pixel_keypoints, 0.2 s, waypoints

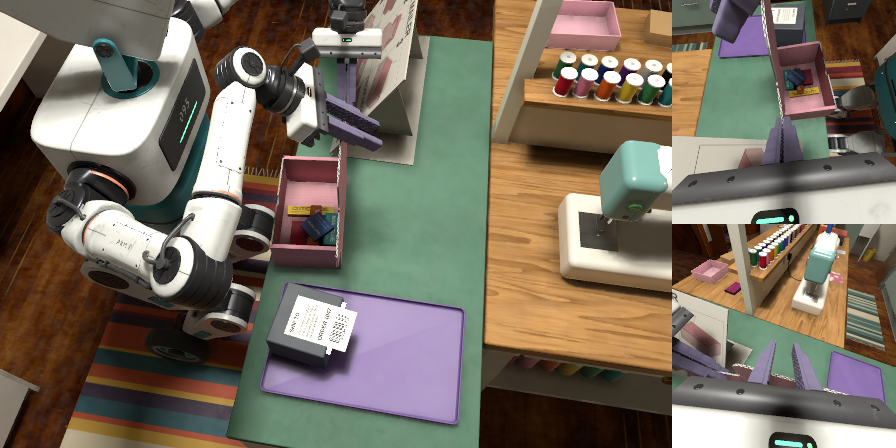R 61 -155 946, 78 25 58, 9 86 -49, 30. L 21 -216 1097, 0 88 47, -100 -3 5, 2. Base. Camera 1016, -2 -49 -87

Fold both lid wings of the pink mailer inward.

R437335511493355511496389511 L510246500506337500514337500 B500500500
